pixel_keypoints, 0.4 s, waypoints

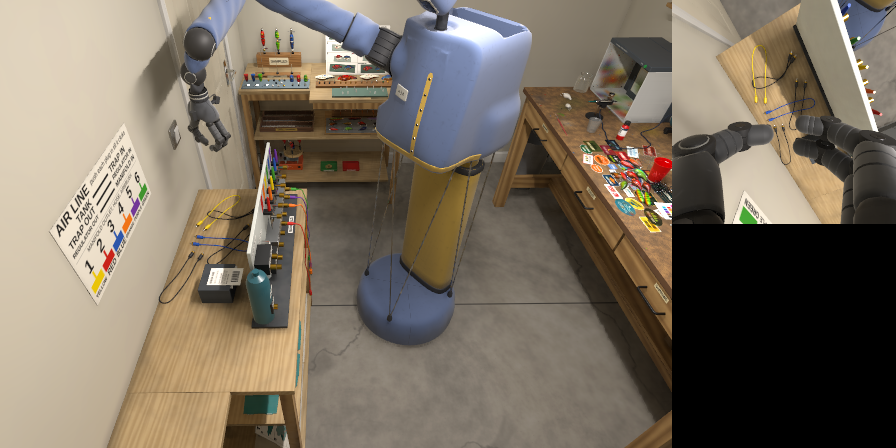R -437 -273 1487, 0 72 69, 86 35 -37, 23, tips 0 -24 159, 15 22 160, -15 22 160. Base. Camera 2076, 0 -73 -69

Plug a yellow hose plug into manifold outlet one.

R368336500369380501381386499t500500500i500501500m500500500 B495473519
